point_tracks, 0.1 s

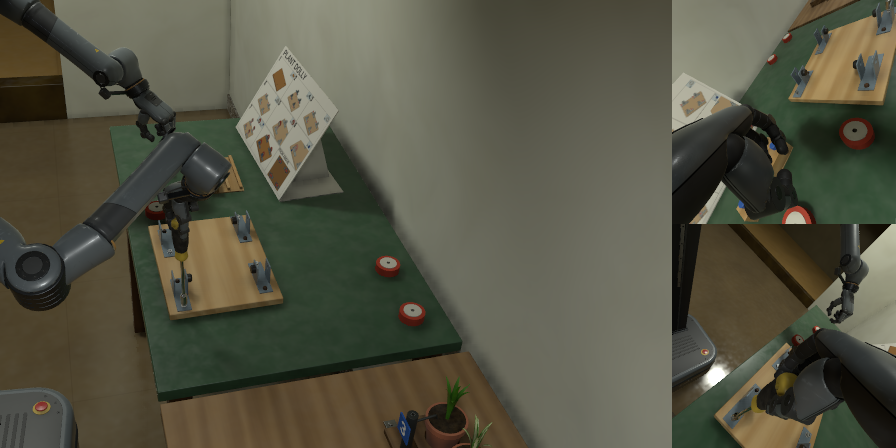R -322 7 1628, -9 82 57, -53 -52 67, 24, tips 18 27 126, 25 66 126, 6 68 122, -14 43 56. L -469 -213 2078, -9 80 59, -94 -25 21, 8, tips 17 -29 107, 25 -64 109, 6 -44 75, -13 -40 67. Base. Camera 2022, 9 -81 -58
0: (177.0, 177.0, 1.560)
1: (182.9, 232.2, 1.613)
2: (174.5, 221.1, 1.643)
3: (0.018, 0.027, 0.126)
4: (0.025, 0.066, 0.126)
5: (0.006, 0.068, 0.122)
6: (-0.014, 0.043, 0.056)
10: (154.9, 101.2, 2.008)
11: (152.2, 140.7, 2.081)
12: (161.8, 143.2, 2.075)
13: (0.017, -0.029, 0.107)
14: (0.025, -0.064, 0.109)
15: (0.006, -0.044, 0.075)
16: (-0.013, -0.040, 0.067)
base: (0.000, 0.000, 0.000)

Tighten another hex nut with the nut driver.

0: (177.2, 180.0, 1.564)
1: (181.0, 233.2, 1.622)
2: (176.5, 225.6, 1.642)
3: (0.023, 0.069, 0.108)
4: (0.023, 0.043, 0.117)
5: (0.006, 0.049, 0.113)
10: (154.8, 101.2, 2.008)
11: (152.1, 140.7, 2.081)
12: (161.8, 143.2, 2.075)
14: (0.026, -0.064, 0.109)
